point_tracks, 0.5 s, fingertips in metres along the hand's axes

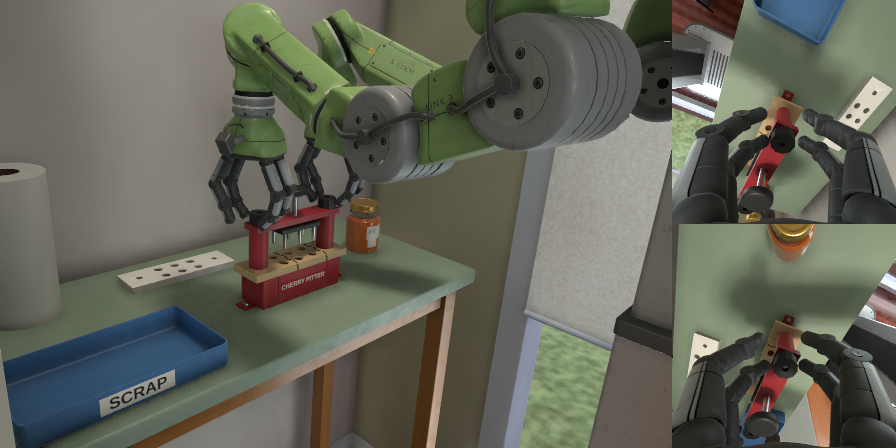R -10 -52 1000, -6 94 33, 93 17 -33, 39, tips 18 -28 147, 18 27 147, -18 25 147, -18 -25 147. L -125 -13 871, -5 94 33, -93 -17 33, 39, tips 18 28 146, 18 -27 147, -18 -26 147, -18 25 147. Base. Camera 1246, 6 -94 -33
0: (333.3, 123.0, 0.960)
1: (313.9, 190.0, 1.010)
2: (345.4, 195.2, 0.990)
3 thumb: (0.018, -0.028, 0.147)
4 index: (0.018, 0.027, 0.147)
5 middle: (-0.018, 0.025, 0.147)
6 ring: (-0.018, -0.025, 0.147)
10: (252.5, 134.6, 0.831)
11: (234.8, 210.9, 0.880)
12: (269.3, 217.3, 0.861)
13 thumb: (0.018, 0.028, 0.146)
14 index: (0.018, -0.027, 0.147)
15 middle: (-0.018, -0.026, 0.147)
16 ring: (-0.018, 0.025, 0.147)
base: (0.000, 0.000, 0.000)

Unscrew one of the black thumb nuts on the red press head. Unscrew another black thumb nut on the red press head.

0: (340.3, 125.3, 0.945)
1: (336.0, 191.5, 1.010)
2: (336.3, 200.7, 0.959)
3 thumb: (0.018, -0.024, 0.147)
4 index: (0.018, 0.022, 0.147)
5 middle: (-0.018, 0.020, 0.147)
6 ring: (-0.018, -0.020, 0.147)
10: (246.8, 132.1, 0.846)
11: (248.6, 205.1, 0.911)
12: (243.7, 216.0, 0.860)
13 thumb: (0.018, 0.023, 0.147)
14 index: (0.018, -0.023, 0.147)
15 middle: (-0.018, -0.020, 0.147)
16 ring: (-0.018, 0.020, 0.147)
